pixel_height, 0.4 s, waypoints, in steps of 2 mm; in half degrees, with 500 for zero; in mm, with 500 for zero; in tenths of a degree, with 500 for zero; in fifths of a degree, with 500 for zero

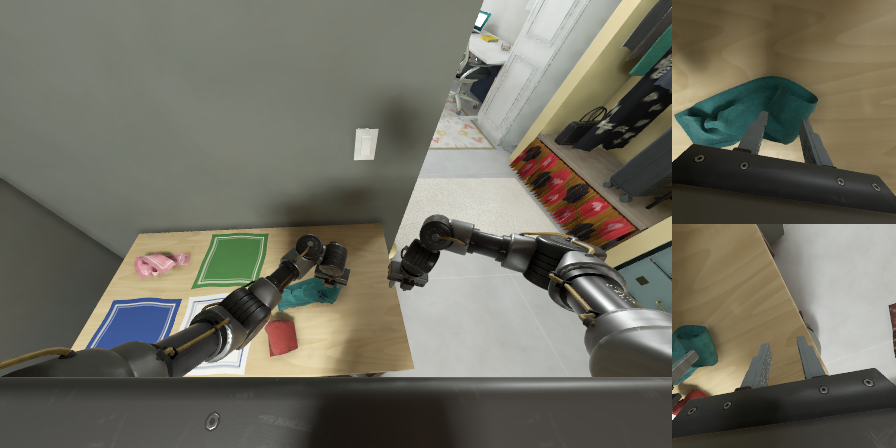R 211 729 303, -7 100 2, 98 7 -21, 36. L -17 782 338, -6 99 10, 97 8 -25, 44. Base. Head 0 52. Camera 1632, 0 79 61, 100 0 0

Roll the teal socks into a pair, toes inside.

R397285451 L337285409506514507500 B500500500
